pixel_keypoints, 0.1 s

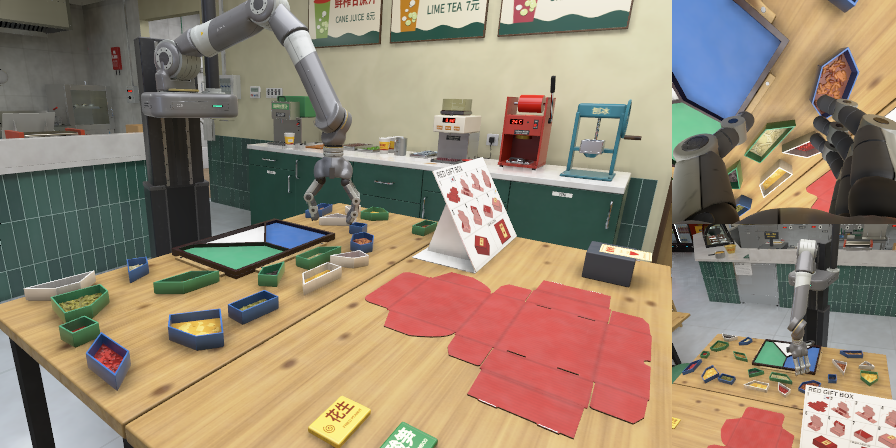R -10 -30 1289, -1 96 28, 100 2 -4, 82, tips 0 -53 176, 30 52 178, 0 52 178, -30 52 178. Base. Camera 448, 2 -96 -28

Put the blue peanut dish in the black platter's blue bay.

R514436518495493520531495514t500500500i500500500m500500500r500500500 B500500500
